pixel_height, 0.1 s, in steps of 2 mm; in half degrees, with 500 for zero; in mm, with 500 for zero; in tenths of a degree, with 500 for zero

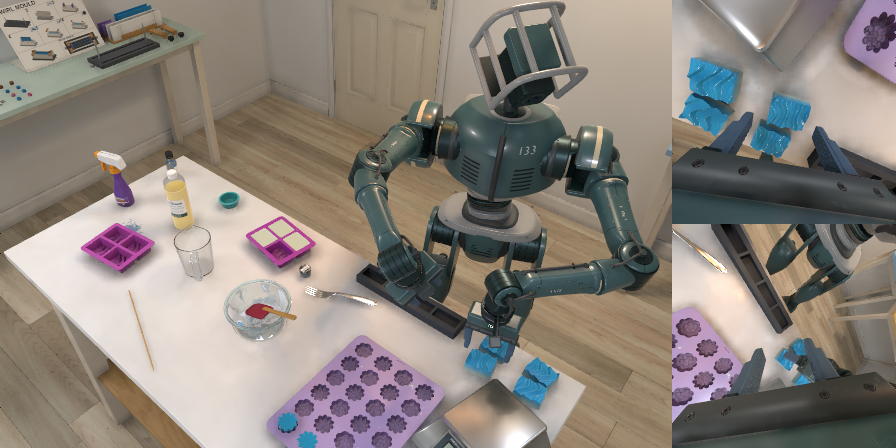R 178 923 847, 38 83 41, 73 -54 42, 54. L 326 1075 804, 0 100 0, -89 0 47, 83. Base. Camera 2053, -1 65 76, 100 2 0

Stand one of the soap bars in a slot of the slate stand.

R425290565500500500500 L484351483500503500500 B500500500
